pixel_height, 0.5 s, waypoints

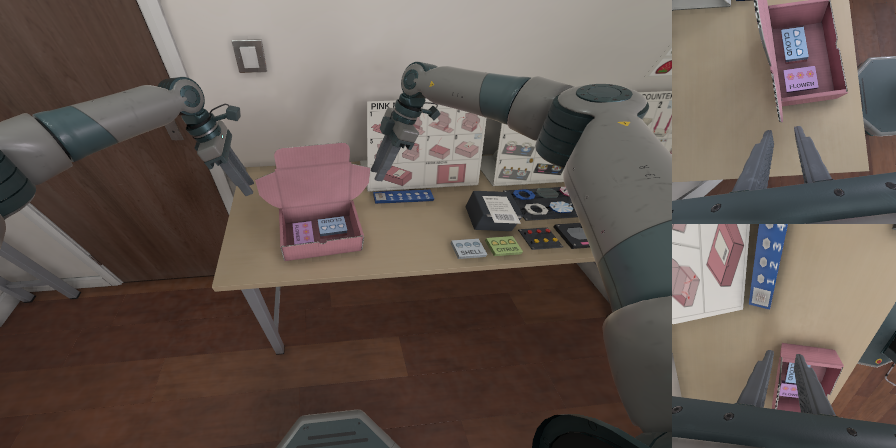R 124 489 639, -28 96 -7, 17 -3 -98, 32. L -246 488 576, 30 95 2, 17 -3 -98, 32. Base. Head -5 48. Camera 657, 0 75 67, 100 0 0

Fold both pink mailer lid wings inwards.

R369174159498500500468 L255187160499500500468 B500500500
